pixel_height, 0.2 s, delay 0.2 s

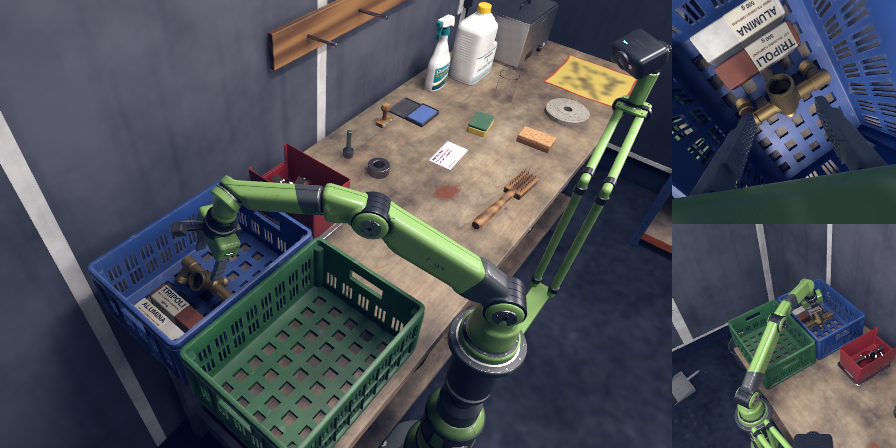R -257 897 745, -33 94 8, -50 -24 83, 73. Camera 1047, 2 72 70, 100 -3 0

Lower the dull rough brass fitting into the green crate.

R205265138500500501500
